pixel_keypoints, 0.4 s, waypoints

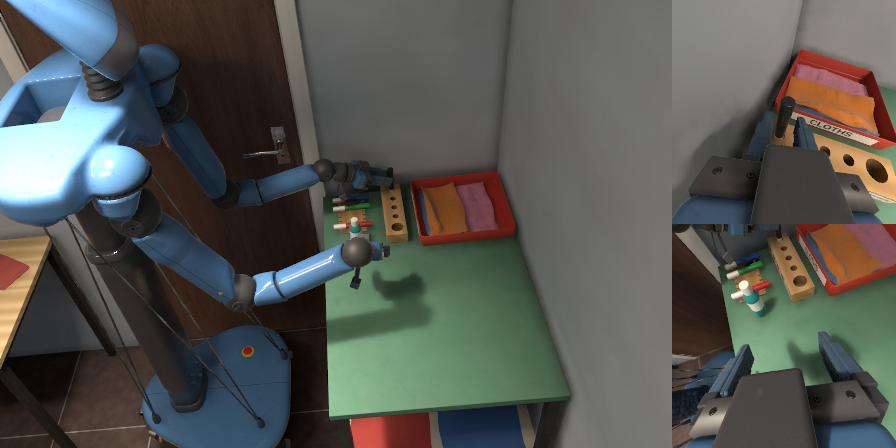R 94 73 1771, 19 1 98, 98 3 -19, 94. L 166 -153 2062, 92 8 38, 24 66 -71, 32. Base. Camera 2217, -11 -71 -69

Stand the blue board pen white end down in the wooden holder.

R526539500 L504419492539436494534422494 B500500500
